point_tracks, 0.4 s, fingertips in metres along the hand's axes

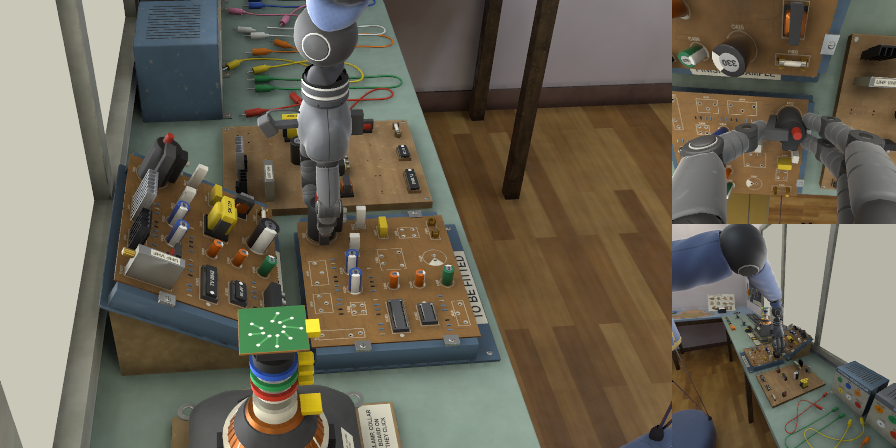R -18 -23 1191, -2 77 63, -11 -63 77, 42, tips 0 -32 176, 15 33 178, -15 33 178. Base. Camera 1591, 3 -77 -64
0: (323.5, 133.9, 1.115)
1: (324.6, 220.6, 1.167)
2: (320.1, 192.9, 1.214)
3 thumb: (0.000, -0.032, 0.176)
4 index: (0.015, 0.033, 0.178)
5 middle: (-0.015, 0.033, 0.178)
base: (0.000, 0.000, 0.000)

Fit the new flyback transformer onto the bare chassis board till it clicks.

0: (322.7, 135.4, 1.116)
1: (323.3, 218.5, 1.174)
2: (319.9, 197.5, 1.210)
3 thumb: (0.000, -0.004, 0.166)
4 index: (0.015, 0.009, 0.171)
5 middle: (-0.015, 0.009, 0.171)
